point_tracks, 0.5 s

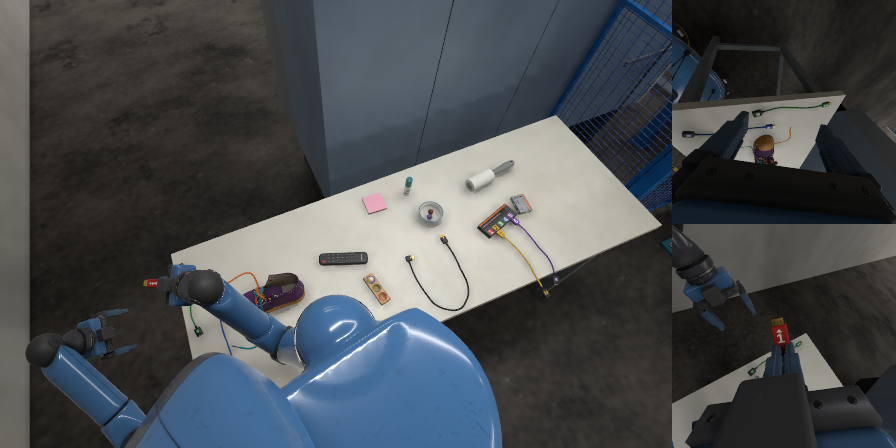R -438 152 969, -71 7 70, 3 -99 13, 6. L -603 304 1085, 29 6 96, -32 -94 15, 94. Base. Camera 1250, -4 -49 -87
0: (184.0, 284.5, 0.885)
1: (163.5, 287.5, 0.968)
2: (164.4, 277.3, 0.971)
10: (86.4, 338.7, 0.970)
11: (120.1, 309.6, 1.093)
12: (129.3, 348.6, 1.076)
base: (0.000, 0.000, 0.000)

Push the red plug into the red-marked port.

0: (186.8, 297.3, 0.860)
1: (165.2, 297.9, 0.942)
2: (164.1, 289.9, 0.941)
10: (86.4, 338.7, 0.970)
11: (120.1, 309.6, 1.094)
12: (129.3, 348.6, 1.076)
base: (0.000, 0.000, 0.001)
